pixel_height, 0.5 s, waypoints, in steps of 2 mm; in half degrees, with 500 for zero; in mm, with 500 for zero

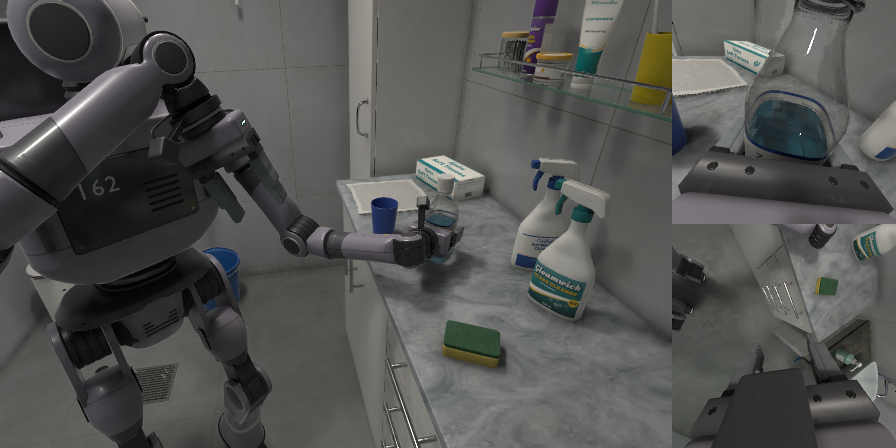R -121 235 491, 42 91 3, 91 -42 -7, 62. L 258 481 828, 56 21 80, 82 -1 -57, 73. Camera 1398, -1 49 87, 100 3 0

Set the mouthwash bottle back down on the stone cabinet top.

R256202581500501500500 L443227459500500500521
